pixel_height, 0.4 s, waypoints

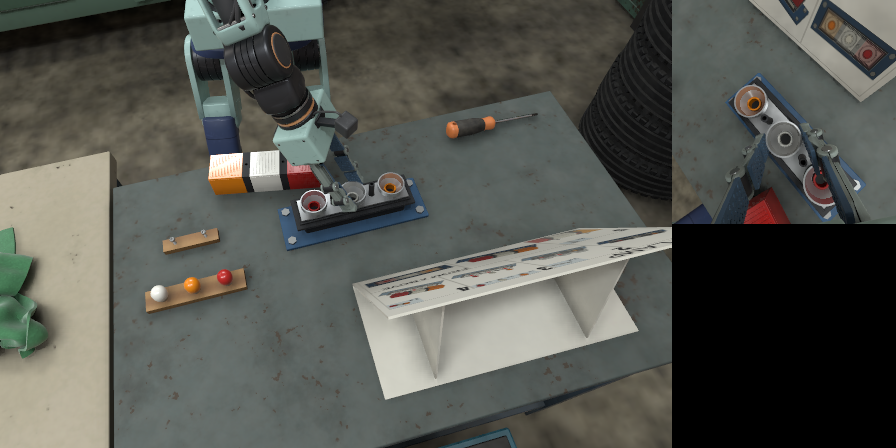R 0 639 442, 40 91 -10, -23 0 -97, 46. Camera 720, -3 86 50, 100 4 0

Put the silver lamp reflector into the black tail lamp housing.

R348190076501500499490
